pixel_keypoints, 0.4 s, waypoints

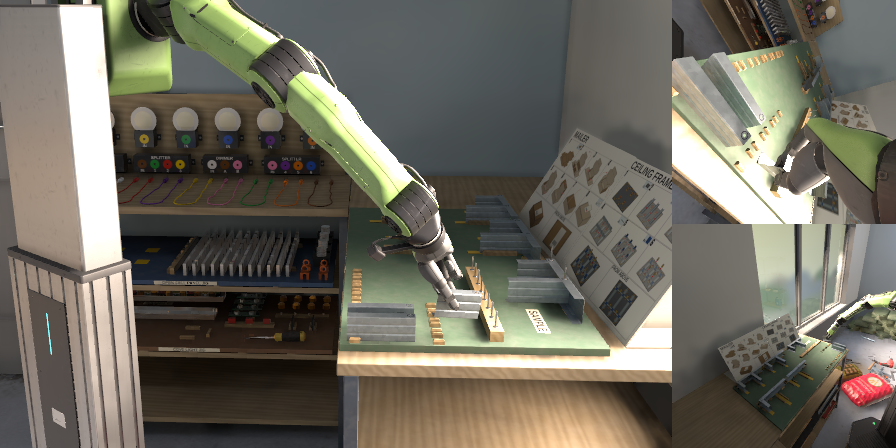R 201 134 1280, 48 87 12, 5 -17 98, 0, tips 15 39 124, 23 50 126, 7 52 124, -10 43 56. Base. Camera 579, 0 -96 -28

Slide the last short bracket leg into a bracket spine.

R596478540629564540626563539t505522491i496487495m499493496r500500500 B500500500
